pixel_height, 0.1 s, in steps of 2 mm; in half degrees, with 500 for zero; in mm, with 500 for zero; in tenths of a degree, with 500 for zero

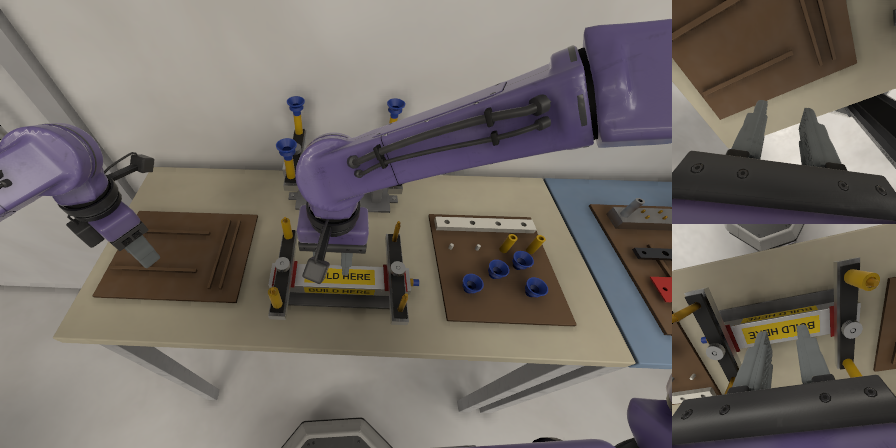R -5 455 265, -1 100 0, -100 -1 4, 30. L -338 462 295, 0 100 0, 80 0 -60, 38. Base. Camera 1464, 0 79 61, 100 0 0

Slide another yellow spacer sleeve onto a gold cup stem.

R372256498500500499500 L140250501 B500500500
